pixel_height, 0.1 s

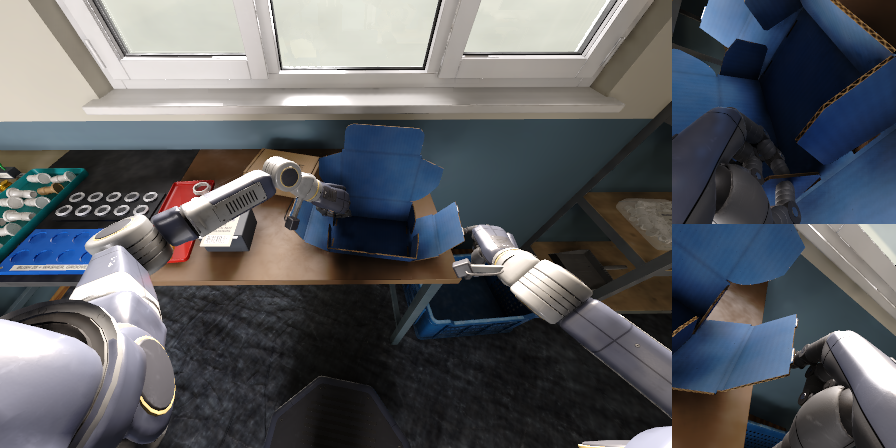R 313 489 320, 5 95 30, 14 -31 94, 67, tips 15 -9 124, 14 102 125, 6 44 74, -10 40 67, -21 39 60. L -1 535 478, 3 93 37, -100 0 8, 0, tips 17 -37 107, 19 -51 108, 6 -46 62, -10 -43 56, -22 -42 51. Base. Head 10 50. Camera 574, 0 77 64, 100 0 0

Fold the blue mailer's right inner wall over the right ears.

R456250084501500499499t500500501i501501500m500500500r500500499l500500500 L335215037500500500500t503491496i503510492m500500501r500500500l500500500 B500500500 E500500
